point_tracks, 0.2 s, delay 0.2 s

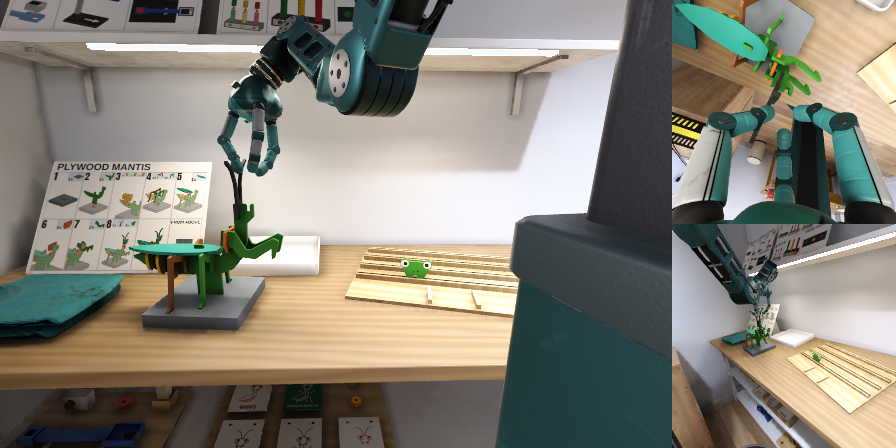R -155 -105 590, -8 100 -3, 99 7 -11, 26, tips 0 -21 152, 18 11 152, -18 11 152. Base. Camera 1073, 0 -97 -24
0: (255.0, 99.7, 0.594)
1: (237.3, 164.4, 0.592)
2: (261.8, 165.7, 0.588)
3: (0.000, -0.021, 0.152)
4: (0.018, 0.011, 0.152)
5: (-0.018, 0.011, 0.152)
base: (0.000, 0.000, 0.000)

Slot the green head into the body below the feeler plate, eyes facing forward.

0: (307.3, 104.1, 0.595)
1: (285.0, 167.4, 0.597)
2: (307.5, 169.3, 0.581)
3: (0.000, -0.022, 0.153)
4: (0.019, 0.010, 0.152)
